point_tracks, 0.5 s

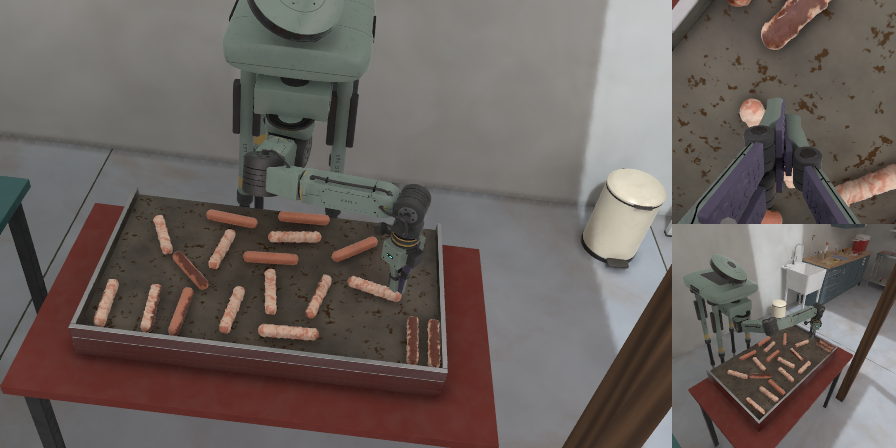R 139 141 1621, -8 73 68, -73 42 -54, 0. Base. Camera 1284, 9 -73 -68
0: (402.3, 246.9, 1.540)
1: (397.5, 281.5, 1.626)
2: (391.6, 285.5, 1.615)
base: (0.000, 0.000, 0.000)

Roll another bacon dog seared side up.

0: (392.3, 233.8, 1.572)
1: (386.4, 267.5, 1.661)
2: (383.1, 272.8, 1.647)
